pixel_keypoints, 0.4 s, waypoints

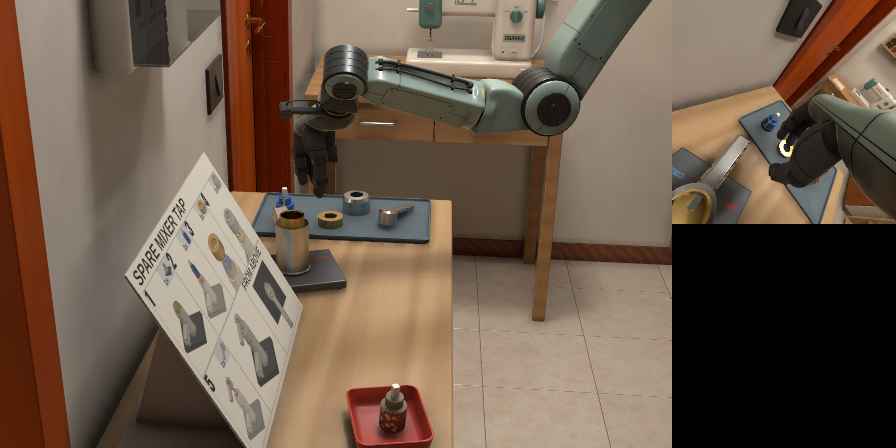R -40 -76 1799, 0 92 40, -29 -38 88, 43, tips 19 25 149, 31 87 150, 8 87 150, -13 49 80. Base. Camera 790, 0 -91 -41

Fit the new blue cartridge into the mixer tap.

R447318555446418554450401554t500500500i500500500m500500500r500500500 B500500500
